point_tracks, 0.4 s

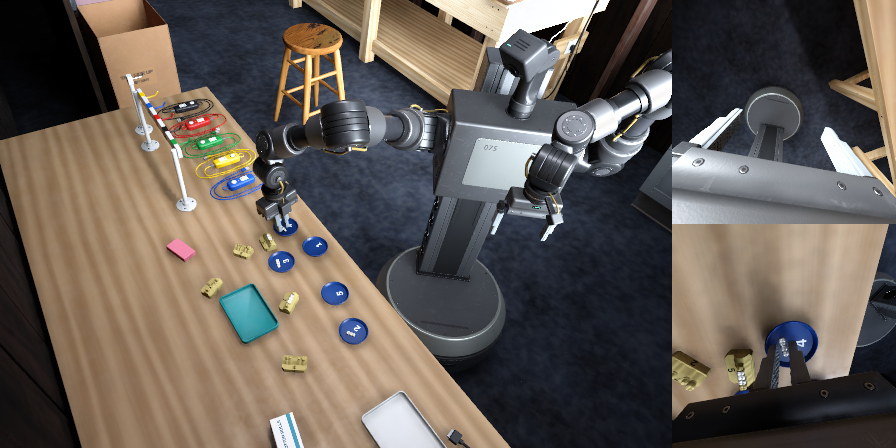R -159 3 1383, 6 68 73, 73 -53 43, 14. L 441 18 1139, -6 68 73, -99 -13 4, 110. Camera 1046, 6 -68 -73
0: (274.6, 194.3, 1.296)
1: (276.4, 227.1, 1.376)
2: (285.5, 220.8, 1.391)
10: (536.0, 194.6, 1.051)
11: (490.5, 226.9, 1.142)
12: (544.6, 234.1, 1.136)

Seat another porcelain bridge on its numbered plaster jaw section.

0: (274.9, 195.4, 1.299)
1: (277.5, 227.4, 1.380)
2: (284.7, 222.5, 1.392)
10: (535.9, 194.6, 1.051)
11: (490.4, 226.9, 1.142)
12: (544.6, 234.2, 1.136)
